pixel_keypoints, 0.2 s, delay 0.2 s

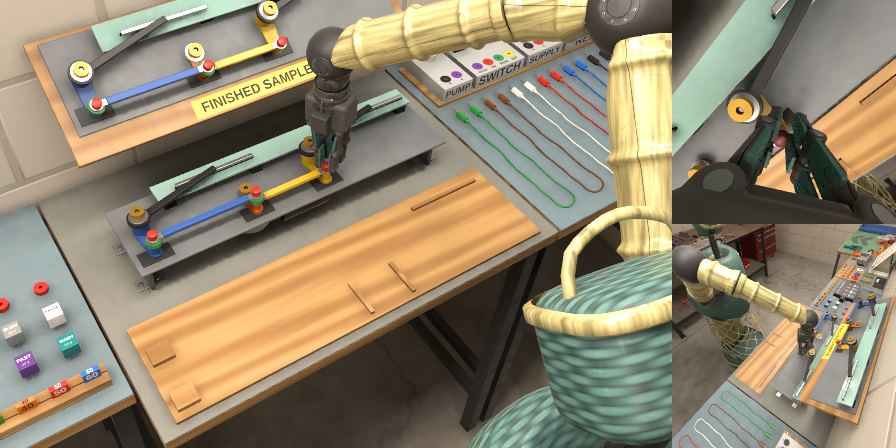R -11 -128 1436, -2 66 75, 89 36 -29, 16. Camera 1120, 3 -66 -75

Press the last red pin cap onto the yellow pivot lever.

R494323500481390501505403498
